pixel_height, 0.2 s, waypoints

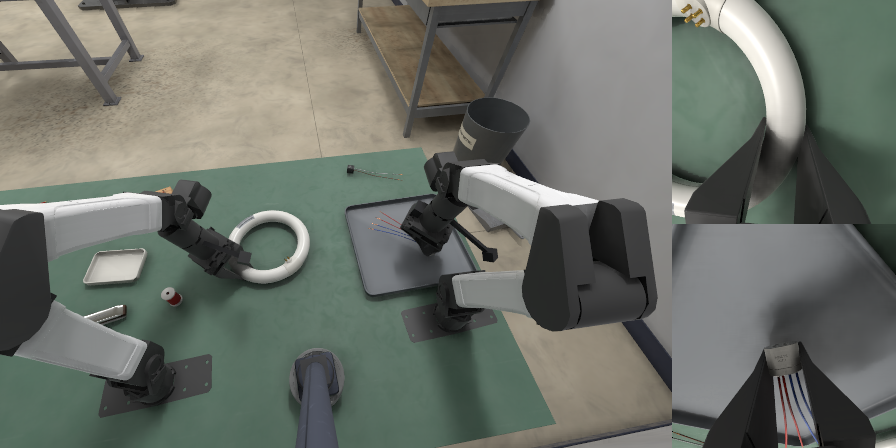R 227 611 364, -20 97 10, -50 -1 -87, 24. L -211 614 305, 33 94 5, -50 22 -83, 30. Camera 635, 0 81 58, 100 0 0

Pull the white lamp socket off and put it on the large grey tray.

R428249018500500500490 L244271021500500500490
